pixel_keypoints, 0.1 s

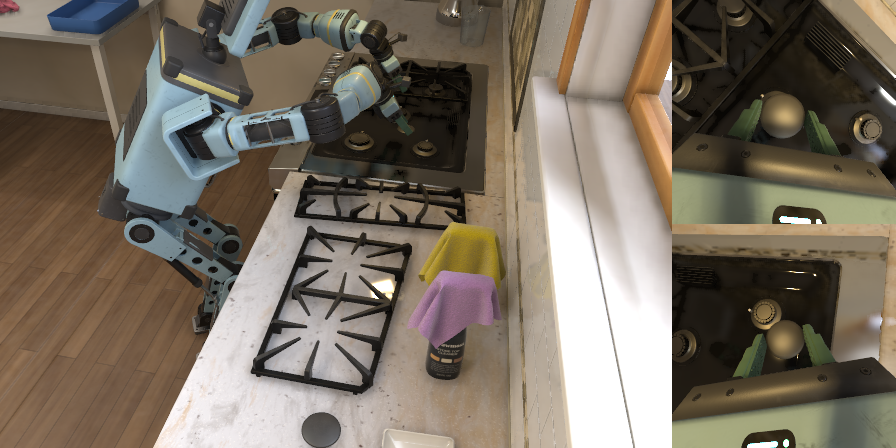R 213 -300 1822, 59 58 57, 14 62 -77, 52. L 217 -479 2039, 46 60 65, 28 60 -75, 60. Base. Camera 997, 1 -78 -62

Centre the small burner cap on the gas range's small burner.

R553310505570343503576356508 L549254507567302510560289505 B500500500
